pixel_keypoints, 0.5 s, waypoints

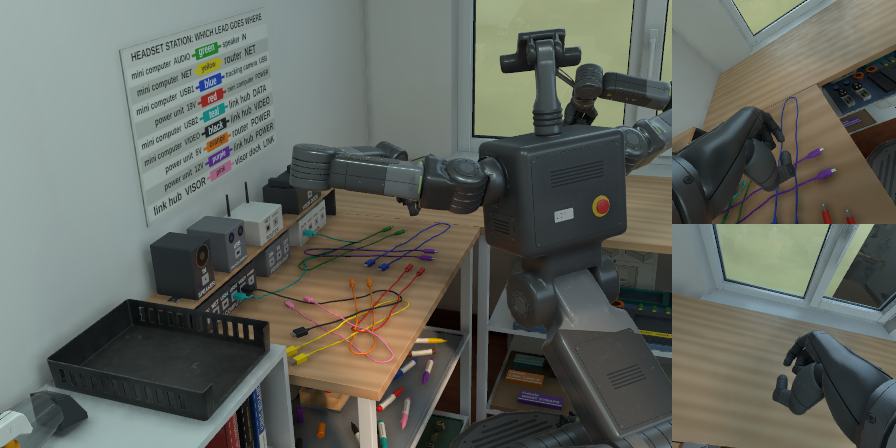R 646 -262 2227, -29 77 57, 57 -34 75, 6, tips 17 32 107, 18 62 108, 7 43 74, -10 40 66, -21 39 60. L 219 -27 2114, 21 92 33, -28 38 -88, 7, tips 17 -31 106, 18 -62 108, 6 -44 75, -10 -40 66, -21 -40 60. Base. Camera 907, -6 -92 -38

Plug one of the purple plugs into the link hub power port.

R745306500723363498728358501t500499500i500500500m500500500r500500500l500500500 L575465516582528516583523516t500500500i499500500m500500500r500500500l500500499 B500500500
